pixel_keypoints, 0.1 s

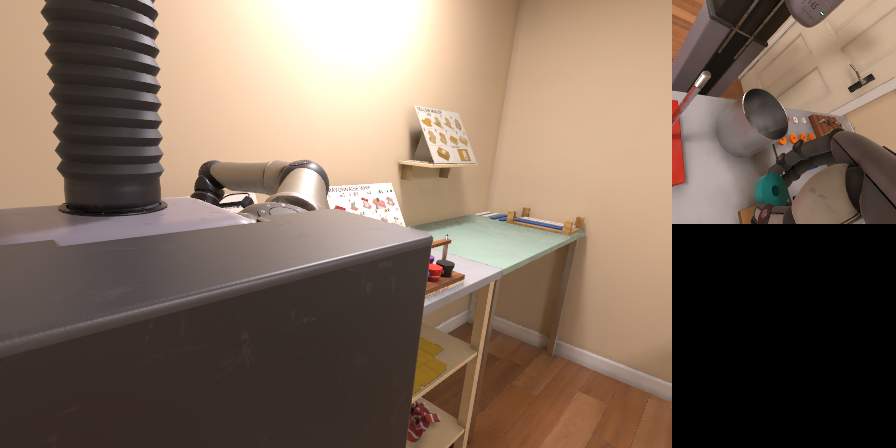R -299 82 814, -7 97 23, -22 21 -95, 22, tips 12 21 104, 20 56 105, 6 55 105, -8 36 47. Base. Camera 1317, 6 -97 -23

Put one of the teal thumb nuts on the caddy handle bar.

R378458540382534529374539549t502520494i499490497m499491496r500499501 B500500500
